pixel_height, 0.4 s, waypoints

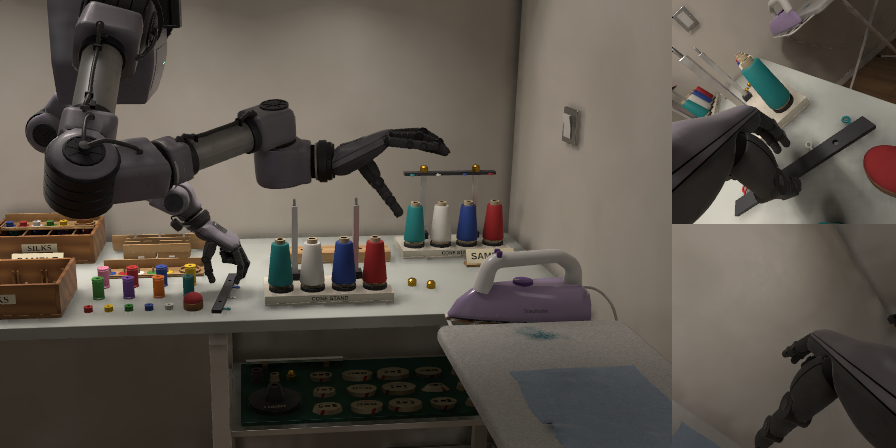R 131 285 1313, 82 57 -10, 57 -81 10, 96, tips 15 -12 123, 26 105 124, 5 106 125, -16 106 122, -40 102 103. L -262 662 1934, 1 100 -1, -100 1 3, 44, tips 15 -18 125, 23 -77 125, 5 -76 125, -11 -40 66, -27 -38 59. Base. Camera 704, 0 26 96, 100 -1 0

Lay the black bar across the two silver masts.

R417179419500500500500t500500500i500500500r500500500 L224280035500500500499t500500500i500501500m500500500r500500500l500500499 B500500500
